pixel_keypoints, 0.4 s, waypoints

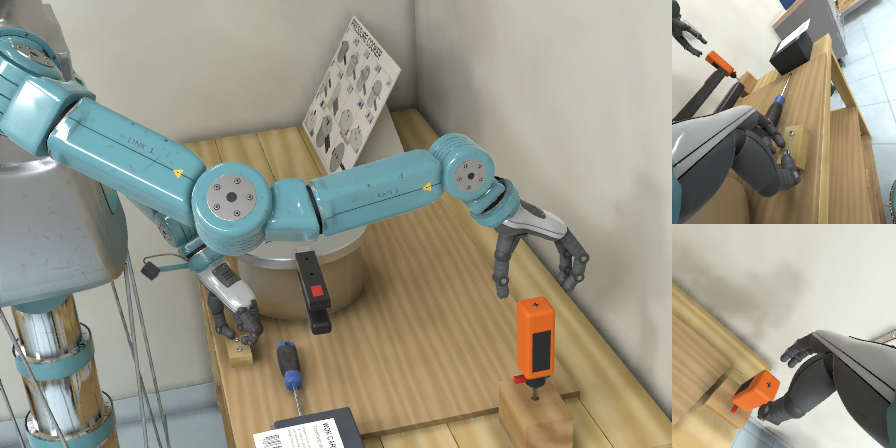R 264 78 1390, 8 88 46, 97 -16 15, 72, tips 15 3 124, 21 90 126, 4 90 125. L -159 196 1733, 11 89 43, -78 -19 59, 7, tips 18 -31 106, 18 -63 108, 6 -43 74. Base. Camera 994, -7 -88 -46

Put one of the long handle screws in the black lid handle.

R698466500662595500731577500t500501500i500500500m500500500 L393582501399674500408678502t500496500i501508500m500500500
